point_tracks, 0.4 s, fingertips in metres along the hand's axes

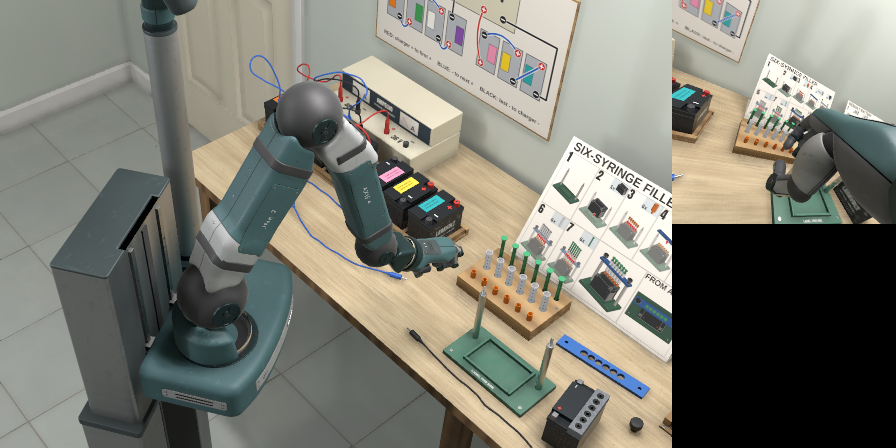R 201 90 1771, 14 49 86, 94 -33 4, 11, tips 18 28 106, 18 66 107, 7 43 74. Base. Camera 2226, 2 -73 -68
0: (433.7, 239.7, 1.667)
1: (428.8, 270.9, 1.770)
2: (443.4, 265.7, 1.771)
3 thumb: (0.018, 0.028, 0.106)
4 index: (0.018, 0.066, 0.107)
5 middle: (0.007, 0.043, 0.074)
base: (0.000, 0.000, 0.000)

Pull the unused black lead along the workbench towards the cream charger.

0: (435.6, 241.8, 1.664)
1: (430.5, 272.8, 1.767)
2: (445.4, 267.5, 1.768)
4 index: (0.017, 0.066, 0.107)
base: (0.020, 0.001, 0.059)
